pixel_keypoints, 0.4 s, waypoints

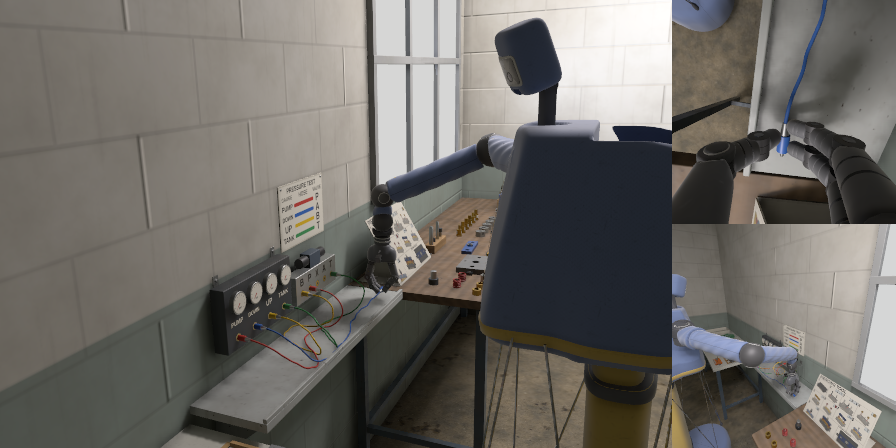R 174 243 2317, 0 96 28, -95 -9 31, 7, tips 0 -15 175, 15 13 178, -15 15 177. Base. Camera 841, -4 -97 -24

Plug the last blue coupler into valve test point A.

R545539473540579486537578482t500532482i500475488m500475488 B500500500
